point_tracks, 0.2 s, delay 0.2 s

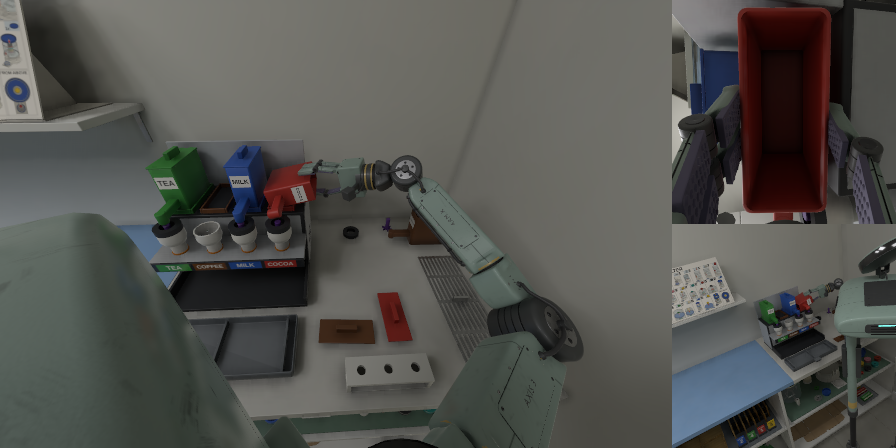R -67 -115 601, -93 -1 38, 23 76 60, 55. Base. Head 42 38. Camera 547, 0 -79 -62
0: (352.9, 177.2, 0.555)
1: (305.7, 167.3, 0.578)
2: (314.2, 192.0, 0.623)
base: (0.000, 0.000, 0.000)
head: (0.732, 0.663)

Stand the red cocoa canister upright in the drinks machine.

0: (353.2, 171.2, 0.546)
1: (305.7, 163.4, 0.572)
2: (313.4, 185.6, 0.611)
